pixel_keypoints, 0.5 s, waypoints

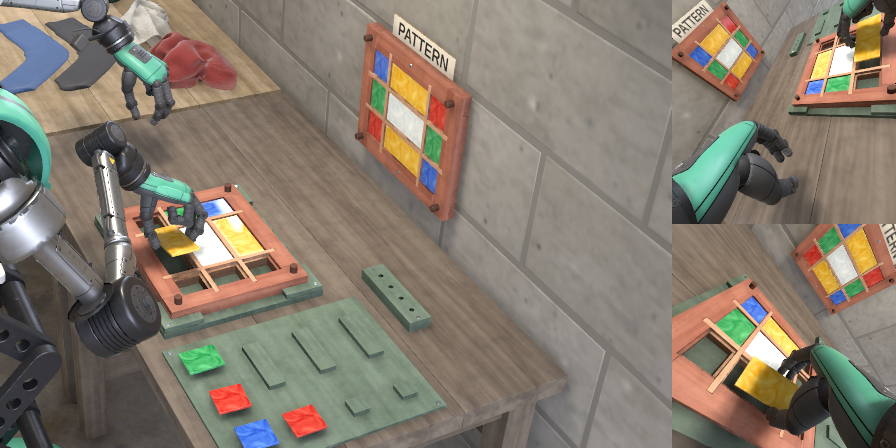R -278 22 1866, 5 91 40, 88 -23 42, 47, tips 16 16 124, 24 78 126, 6 78 125, -10 42 59, -22 40 54. L -366 -212 2108, -7 82 57, -95 -22 20, 26, tips 15 -26 125, 24 -67 126, 7 -67 125, -10 -40 66, -22 -39 59. Base. Camera 1159, 7 -82 -57

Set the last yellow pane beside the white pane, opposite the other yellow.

R326421507320524508349512505t500505499i500498500m500497499r499500501l501500501 L309251500299330500323339499t499500500i500500500m500500500r500499500l500500500
